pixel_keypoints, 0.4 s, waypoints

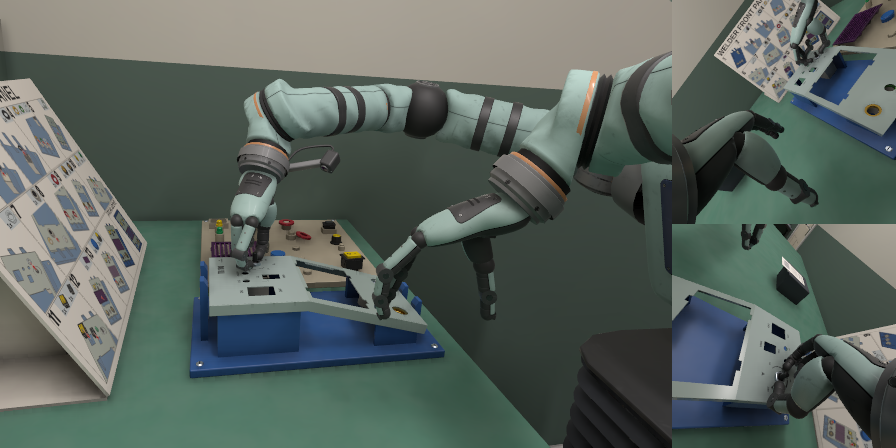R -102 52 607, -7 95 29, -27 26 -93, 10, tips 13 24 90, 15 54 91, 5 37 54. L 91 75 449, -10 95 29, 99 8 9, 81, tips 13 10 103, 17 -88 105, 3 -88 105. Base. Camera 294, 7 -95 -29

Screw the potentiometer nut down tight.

R419419500420557497412567504t501500500i501491500m500499508 L621429500t500501500i500500500m500500500 B500500500
